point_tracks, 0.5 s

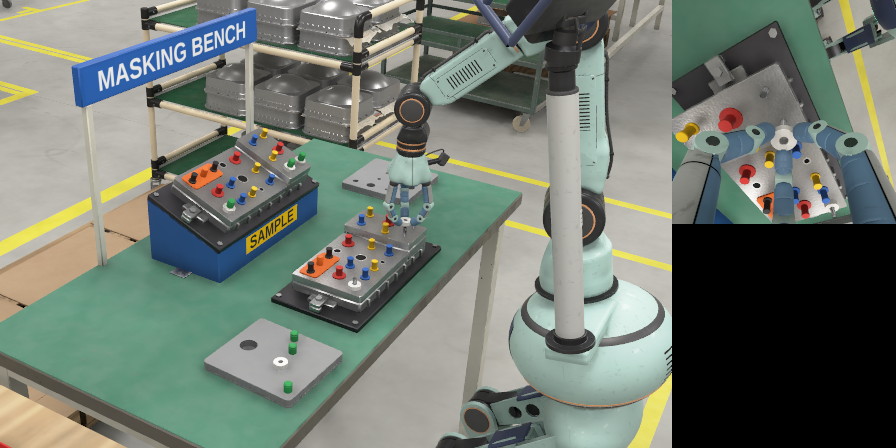R 148 -14 1826, -3 89 46, 6 46 -88, 21, tips 0 -18 146, 15 10 147, -16 9 147. Base. Camera 949, 4 -88 -46
0: (408.8, 164.3, 1.770)
1: (403.8, 211.9, 1.844)
2: (406.3, 220.7, 1.808)
3: (0.000, -0.018, 0.146)
4: (0.015, 0.010, 0.147)
5: (-0.016, 0.009, 0.147)
base: (0.000, 0.000, 0.000)

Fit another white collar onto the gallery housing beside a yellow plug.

0: (408.2, 168.2, 1.775)
1: (403.7, 217.2, 1.842)
2: (405.2, 222.8, 1.819)
3: (0.000, -0.014, 0.144)
4: (0.009, 0.007, 0.144)
5: (-0.010, 0.005, 0.144)
